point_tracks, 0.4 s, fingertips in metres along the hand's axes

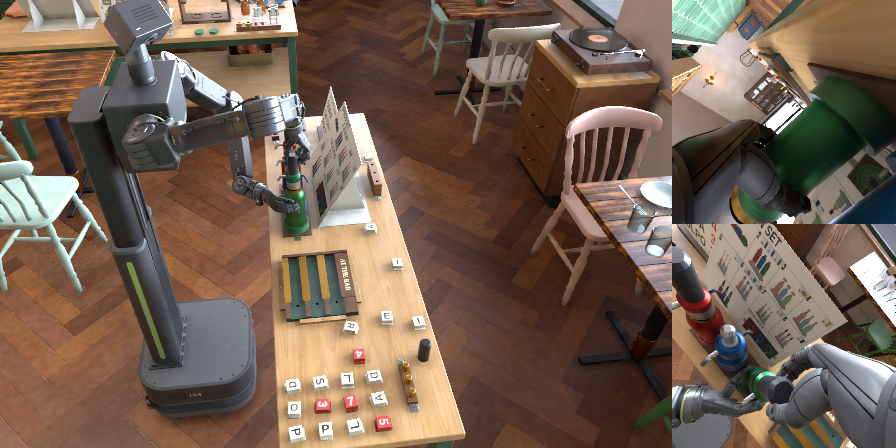R -142 -211 1780, -44 75 49, 85 17 50, 31, tips 12 19 104, 20 62 105, 5 62 105, -9 36 47, -18 35 43. L -141 -75 1900, 99 -8 8, -12 -66 74, 67, tips 13 -1 105, 18 -82 106, 3 -79 105, -11 -79 103, -24 -79 90. Base. Camera 1312, -1 -75 -66
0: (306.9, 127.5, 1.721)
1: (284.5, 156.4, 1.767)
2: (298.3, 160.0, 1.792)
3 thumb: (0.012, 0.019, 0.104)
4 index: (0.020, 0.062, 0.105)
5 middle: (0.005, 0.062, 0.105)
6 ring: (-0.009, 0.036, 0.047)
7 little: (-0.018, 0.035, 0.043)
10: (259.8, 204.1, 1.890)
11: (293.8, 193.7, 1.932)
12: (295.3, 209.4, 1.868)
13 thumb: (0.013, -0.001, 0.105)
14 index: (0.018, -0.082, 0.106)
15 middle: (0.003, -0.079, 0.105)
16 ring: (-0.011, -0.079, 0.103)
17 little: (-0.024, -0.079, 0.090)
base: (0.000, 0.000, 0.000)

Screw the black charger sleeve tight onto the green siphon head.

0: (301.2, 137.8, 1.678)
1: (288.3, 154.3, 1.783)
2: (294.7, 162.7, 1.777)
3 thumb: (0.015, 0.040, 0.098)
4 index: (0.018, 0.054, 0.104)
5 middle: (0.005, 0.050, 0.101)
6 ring: (-0.009, 0.036, 0.046)
10: (259.8, 204.4, 1.889)
11: (293.9, 195.3, 1.926)
12: (295.2, 208.4, 1.872)
13 thumb: (0.013, -0.026, 0.103)
14 index: (0.018, -0.079, 0.107)
15 middle: (0.004, -0.071, 0.105)
16 ring: (-0.010, -0.075, 0.103)
17 little: (-0.023, -0.077, 0.091)
